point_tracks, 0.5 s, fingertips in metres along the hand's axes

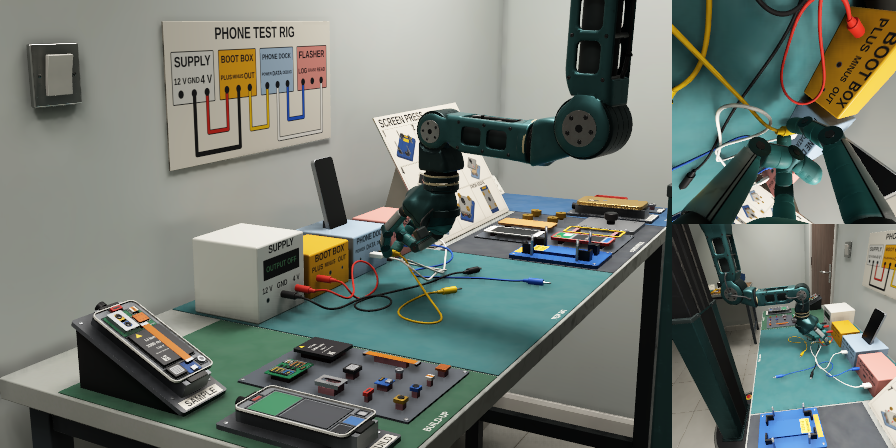R 106 48 1577, -47 66 59, -58 -73 36, 20, tips 0 29 107, 11 6 154, -11 6 154. Base. Camera 454, -1 -98 -22
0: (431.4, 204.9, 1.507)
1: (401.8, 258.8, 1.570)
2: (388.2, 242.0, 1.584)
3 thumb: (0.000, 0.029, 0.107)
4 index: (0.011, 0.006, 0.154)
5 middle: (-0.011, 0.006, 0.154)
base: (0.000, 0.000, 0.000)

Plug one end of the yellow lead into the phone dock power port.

0: (418.2, 221.2, 1.530)
1: (385.0, 271.4, 1.591)
2: (375.9, 261.0, 1.598)
3 thumb: (0.000, 0.029, 0.106)
4 index: (-0.005, -0.003, 0.145)
5 middle: (0.004, -0.002, 0.145)
